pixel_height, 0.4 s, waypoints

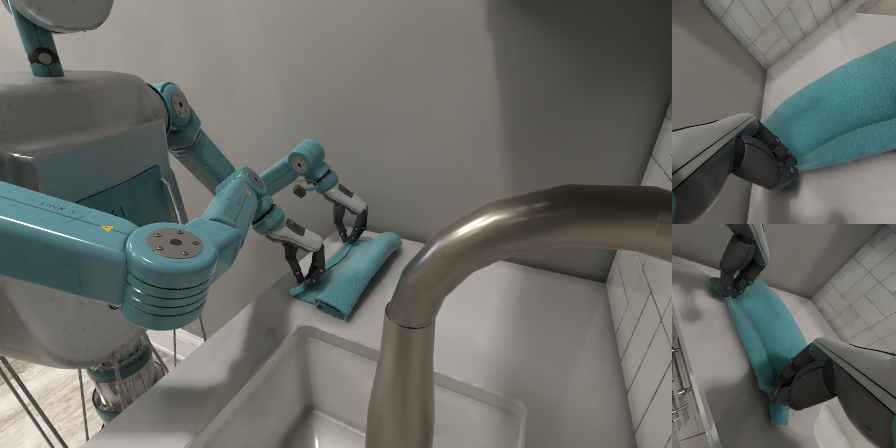R -68 429 641, 0 100 0, 100 0 -3, 0, tips 16 37 125, 21 52 126, 6 52 126. L 30 430 814, -1 100 0, -99 -1 13, 0, tips 15 -36 125, 21 -49 125, 5 -48 126. Base. Camera 460, -1 43 90, 100 1 0

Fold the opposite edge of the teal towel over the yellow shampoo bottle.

R305278028500500500500t503528488i498484493m499491495 L350238028500500500500t503472488i498516492m500507495 B500500500
